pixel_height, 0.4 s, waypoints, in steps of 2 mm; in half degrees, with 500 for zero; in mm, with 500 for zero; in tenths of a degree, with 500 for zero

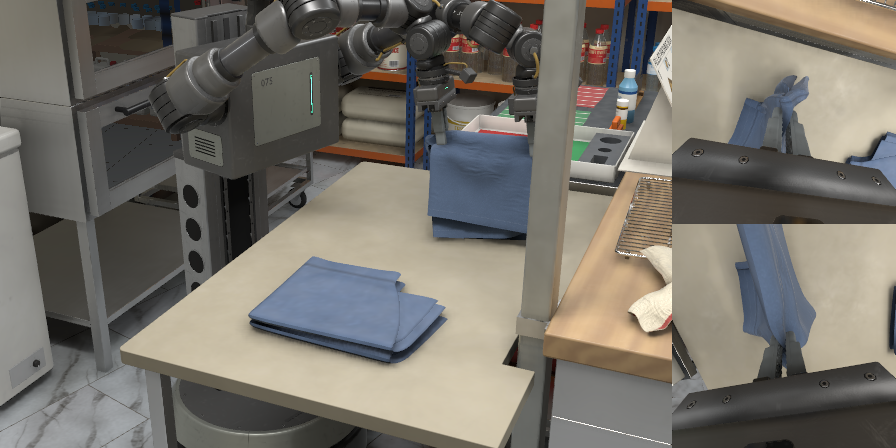R 217 597 1832, 16 98 -7, -43 0 -90, 7. L 398 597 1748, 13 99 -6, -42 0 -91, 7. Base. Camera 1628, -1 40 92, 100 1 0

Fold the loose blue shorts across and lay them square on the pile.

R427116539500500500497 L521127538500500500498 B500500500
